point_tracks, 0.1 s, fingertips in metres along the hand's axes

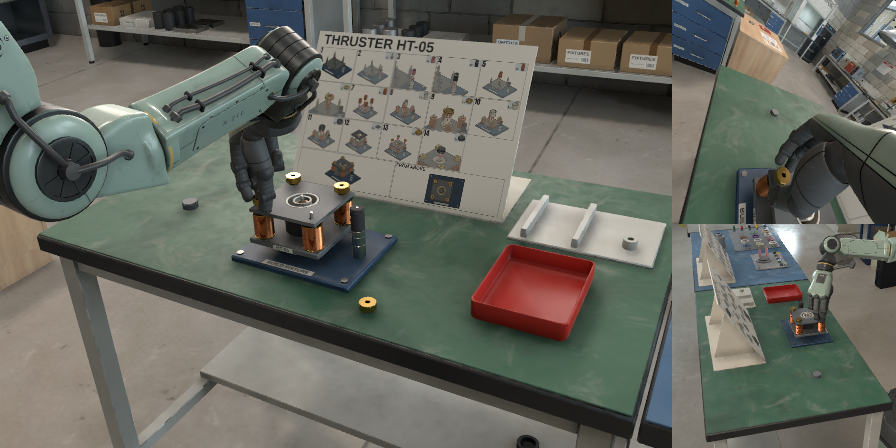R -118 -44 1053, 6 88 48, -43 -41 80, 30, tips 20 31 149, 30 81 150, 9 81 150, -13 49 79. Base. Camera 565, -5 -88 -47
0: (249.1, 120.4, 0.996)
1: (264.0, 200.9, 1.033)
2: (252.8, 188.5, 1.073)
3 thumb: (0.020, 0.031, 0.149)
4 index: (0.030, 0.081, 0.150)
5 middle: (0.009, 0.081, 0.150)
6 ring: (-0.013, 0.049, 0.079)
base: (0.000, 0.000, 0.000)

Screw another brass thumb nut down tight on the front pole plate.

0: (250.1, 119.4, 0.997)
1: (269.8, 198.3, 1.038)
2: (248.9, 189.5, 1.070)
3 thumb: (0.020, 0.032, 0.149)
4 index: (0.031, 0.081, 0.150)
5 middle: (0.009, 0.080, 0.150)
